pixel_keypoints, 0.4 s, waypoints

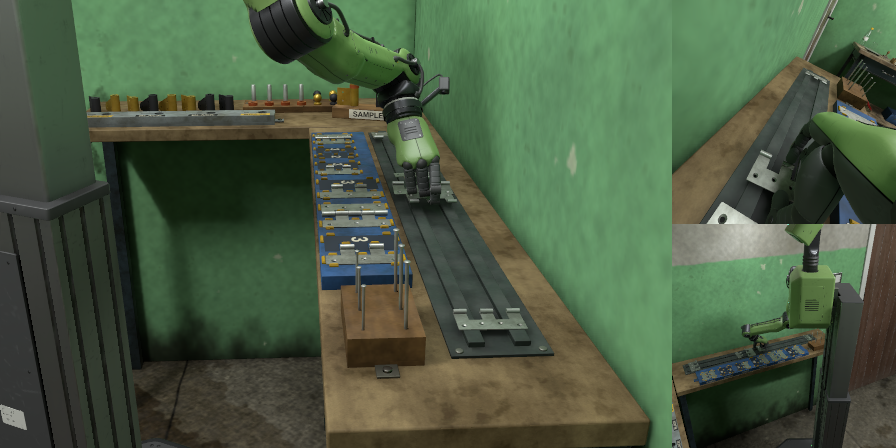R 154 -37 1140, 19 91 38, 7 37 -93, 21, tips 16 21 107, 17 71 108, 7 44 65, -10 41 58. Base. Camera 406, 0 -93 -37

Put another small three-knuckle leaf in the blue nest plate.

R539298568559391562555400577t500504499i501496499m500500501r500500500 B500500500
